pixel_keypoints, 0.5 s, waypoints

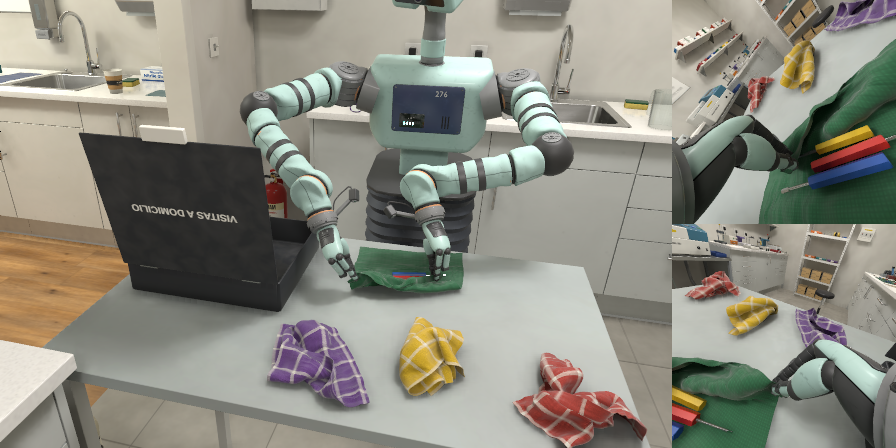R 37 107 1064, 53 77 35, -15 49 -86, 0, tips 10 35 105, 14 42 105, 5 38 53. L 216 110 1109, 3 93 36, -36 -32 87, 0, tips 12 -35 106, 14 -45 106, 5 -37 53. Base. Camera 598, 1 -90 -43

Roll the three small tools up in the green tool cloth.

R498491500519559506517569500t504517494i502485493m500500500 L605488490599563491604569490t502481493i503519492m500500500 B500500500
